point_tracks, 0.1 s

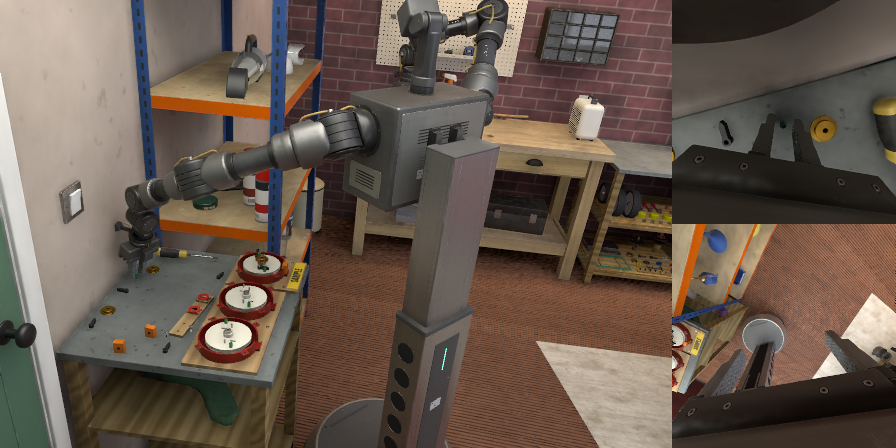R 245 -388 1972, -7 90 44, 77 -23 60, 110. L -617 147 1712, -28 79 55, 56 -33 76, 24. Base. Camera 949, 7 -90 -44
0: (407.9, 80.3, 1.920)
1: (390.6, 116.3, 1.934)
2: (416.0, 112.2, 2.011)
10: (139.1, 240.7, 1.646)
11: (141.7, 267.8, 1.729)
12: (129.8, 273.4, 1.695)
base: (0.000, 0.000, 0.000)

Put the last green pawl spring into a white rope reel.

0: (408.0, 80.3, 1.920)
1: (390.6, 116.3, 1.934)
2: (416.0, 112.3, 2.011)
10: (139.5, 241.9, 1.648)
11: (142.1, 268.9, 1.731)
12: (130.2, 274.5, 1.697)
